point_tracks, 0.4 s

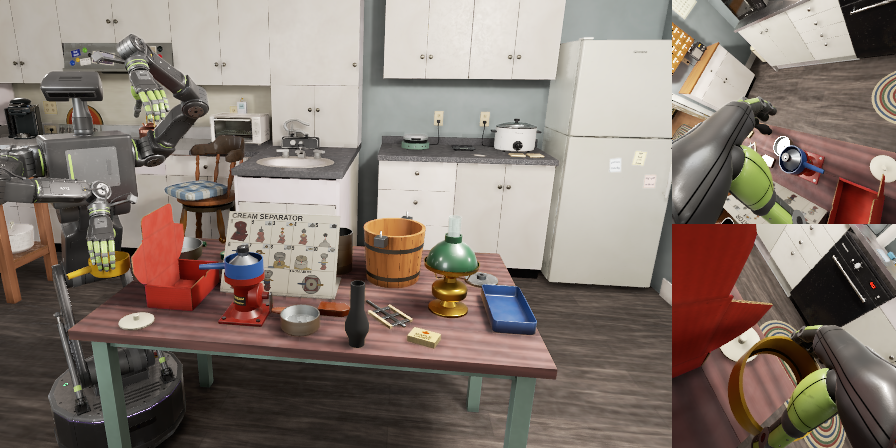R -710 113 1555, -1 95 30, 40 28 -88, 96, tips 15 -17 121, 22 111 121, 4 111 124, -12 107 121, -28 103 103. L -554 -304 1429, -1 95 30, -61 -24 76, 96, tips 15 29 113, 21 -122 114, 4 -122 115, -13 -123 111, -29 -119 91. Base. Camera 748, 1 -95 -30
0: (104.4, 222.7, 1.519)
1: (109.6, 253.0, 1.606)
2: (109.5, 265.5, 1.505)
3: (0.015, -0.017, 0.121)
4: (0.022, 0.111, 0.121)
5: (0.004, 0.111, 0.124)
6: (-0.012, 0.107, 0.121)
7: (-0.028, 0.103, 0.103)
10: (139.0, 74.6, 1.393)
11: (137.6, 116.4, 1.473)
12: (150.1, 119.6, 1.385)
13: (0.015, 0.029, 0.113)
14: (0.021, -0.122, 0.114)
15: (0.004, -0.122, 0.115)
16: (-0.013, -0.123, 0.111)
17: (-0.029, -0.119, 0.091)
base: (0.000, 0.000, 0.000)

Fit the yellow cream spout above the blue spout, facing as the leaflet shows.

0: (90.2, 207.6, 1.428)
1: (95.3, 240.7, 1.514)
2: (96.7, 252.9, 1.415)
3: (0.011, 0.000, 0.123)
4: (0.020, 0.095, 0.125)
5: (0.004, 0.097, 0.126)
6: (-0.012, 0.100, 0.123)
10: (138.8, 74.5, 1.393)
11: (137.4, 116.3, 1.473)
12: (149.9, 119.4, 1.385)
13: (0.016, 0.029, 0.113)
16: (-0.013, -0.123, 0.112)
